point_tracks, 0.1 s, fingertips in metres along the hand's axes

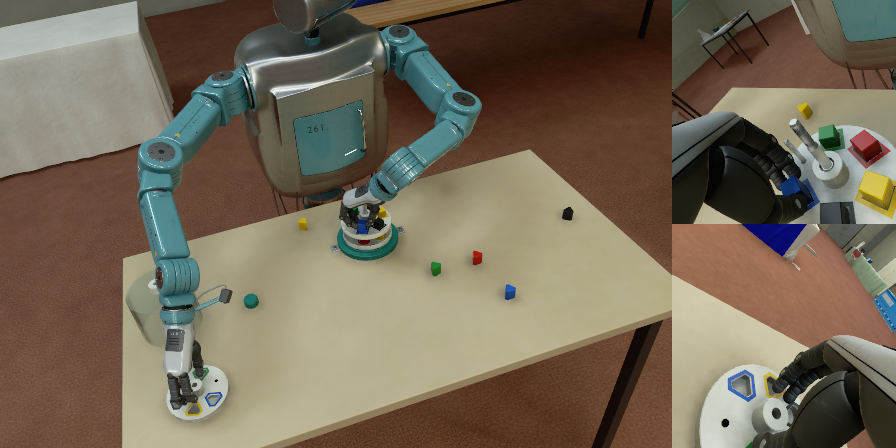R -279 315 1086, 10 76 64, -14 65 -75, 42, tips 15 18 124, 24 76 125, 7 75 126. L 63 -4 1326, 11 67 73, 97 7 -22, 13, tips 15 -33 124, 24 -61 125, 6 -61 125. Base. Camera 941, -10 -76 -64
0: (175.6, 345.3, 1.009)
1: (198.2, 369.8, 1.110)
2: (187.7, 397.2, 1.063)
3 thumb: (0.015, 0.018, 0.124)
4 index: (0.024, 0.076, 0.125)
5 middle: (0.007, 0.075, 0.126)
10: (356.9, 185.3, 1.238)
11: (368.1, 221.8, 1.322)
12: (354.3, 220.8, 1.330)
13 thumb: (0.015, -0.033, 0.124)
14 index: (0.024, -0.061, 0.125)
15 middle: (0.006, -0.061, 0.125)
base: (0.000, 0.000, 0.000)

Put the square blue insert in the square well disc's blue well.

0: (176.5, 347.0, 1.013)
1: (198.9, 371.2, 1.113)
2: (188.4, 398.8, 1.066)
3 thumb: (0.016, 0.018, 0.124)
4 index: (0.024, 0.075, 0.125)
10: (357.1, 187.5, 1.242)
11: (365.5, 223.5, 1.328)
12: (357.3, 222.9, 1.332)
13 thumb: (0.016, -0.042, 0.121)
14 index: (0.023, -0.056, 0.124)
15 middle: (0.006, -0.056, 0.123)
